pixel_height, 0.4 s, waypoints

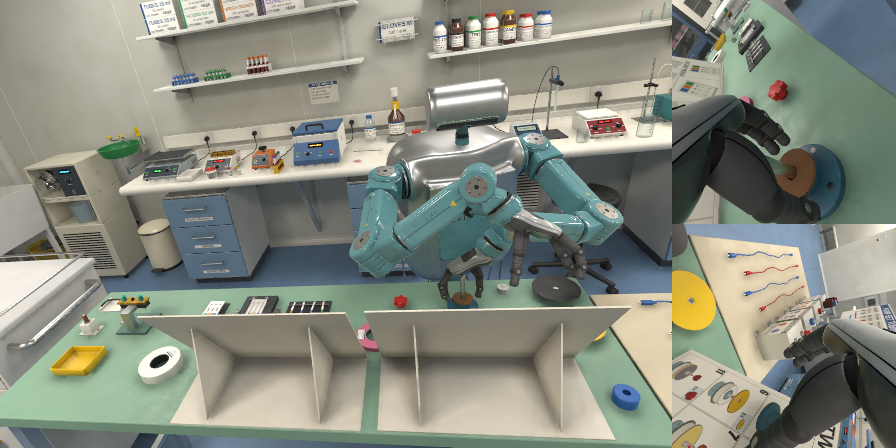R 335 478 630, 2 88 -47, 100 0 4, 96, tips 15 -12 123, 21 106 124, 4 106 125. L 242 672 852, -2 100 -7, 100 2 -6, 65, tips 15 -7 125, 21 -87 126, 4 -87 126. Base. Camera 715, -6 44 90, 99 14 0

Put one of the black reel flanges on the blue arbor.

R544275238t500500500 L477290074499478499531t500519498i500481498m500480500
